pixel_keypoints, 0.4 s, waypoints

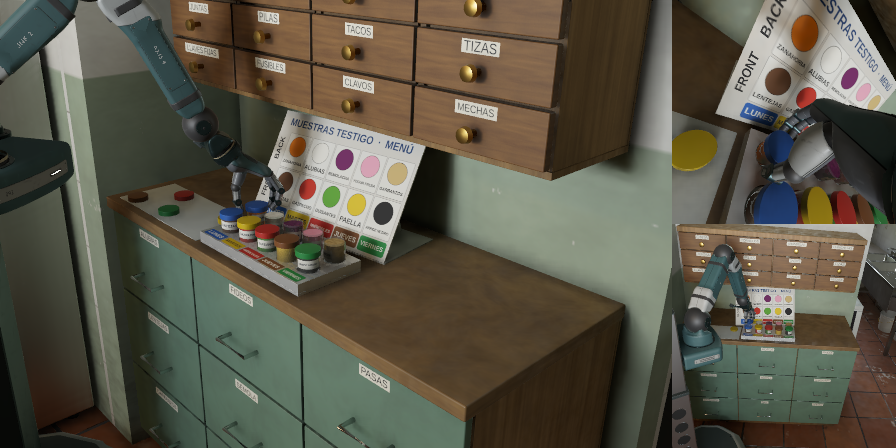R -182 -42 1637, 1 92 39, 94 -14 32, 57, tips 16 11 124, 21 82 125, 3 83 124. Base. Camera 1500, 0 -92 -38

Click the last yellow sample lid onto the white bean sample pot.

R414379499400459498434451500t499500500i500501500m500500501 B500500500
